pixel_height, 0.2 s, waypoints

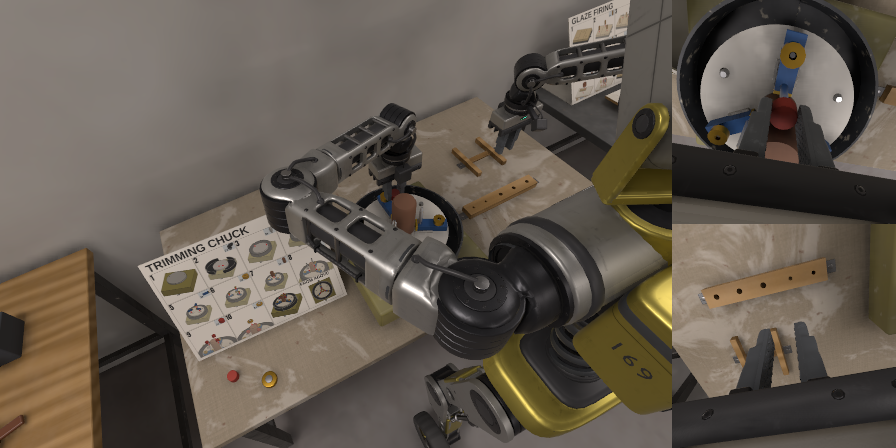R 366 672 706, 0 100 0, -90 0 -43, 22. L 65 660 568, -1 100 0, 91 1 42, 25. Base. Camera 895, -10 80 59, 99 12 0

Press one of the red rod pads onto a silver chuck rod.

R503146223500500500500 L393193230500499500475 B500500500
